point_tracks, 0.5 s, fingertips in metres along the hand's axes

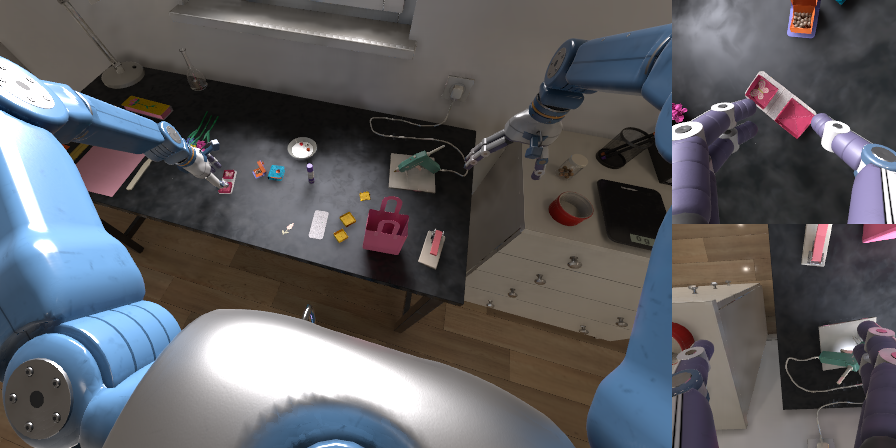R 383 -131 639, 0 49 87, -96 -25 14, 126, tips 0 -75 146, 12 74 147, -12 74 147. L -362 -150 862, 16 16 97, 55 81 -22, 50, tips 0 34 146, 12 -33 147, -12 -32 147. Camera 1492, -1 -49 -87
0: (534.3, 124.4, 0.535)
1: (535.7, 173.1, 0.629)
2: (469.2, 159.4, 0.650)
3 thumb: (0.000, -0.075, 0.146)
4 index: (0.012, 0.074, 0.147)
5 middle: (-0.012, 0.074, 0.147)
10: (192.7, 159.9, 0.745)
11: (223.4, 183.2, 0.854)
12: (213.1, 165.9, 0.870)
13 thumb: (0.000, 0.034, 0.146)
14 index: (0.012, -0.033, 0.147)
15 middle: (-0.012, -0.032, 0.147)

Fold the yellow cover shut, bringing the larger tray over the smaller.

0: (534.3, 124.4, 0.535)
1: (535.7, 173.1, 0.629)
2: (469.3, 159.3, 0.650)
10: (192.2, 162.9, 0.745)
11: (224.2, 183.3, 0.856)
12: (212.6, 166.8, 0.869)
13 thumb: (0.000, 0.033, 0.146)
